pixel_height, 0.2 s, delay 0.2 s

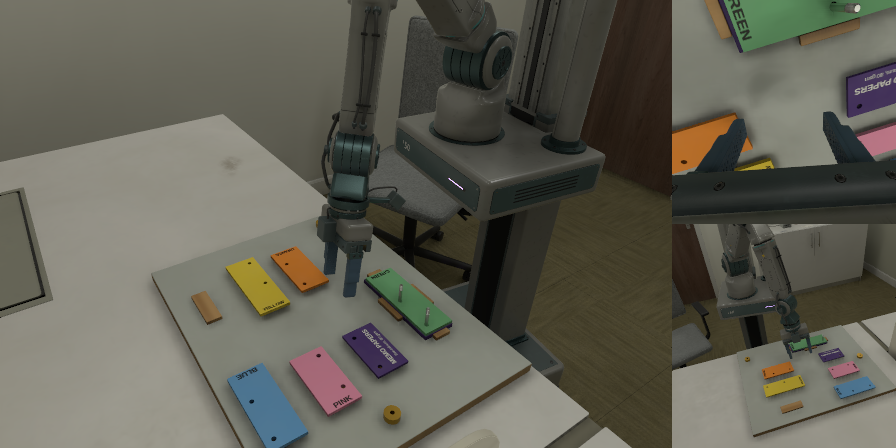R 4 574 697, -10 97 -22, 40 -16 -90, 76. Base. Camera 645, 0 55 83, 100 0 0

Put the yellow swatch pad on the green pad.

R298270071536416521500 B500500500
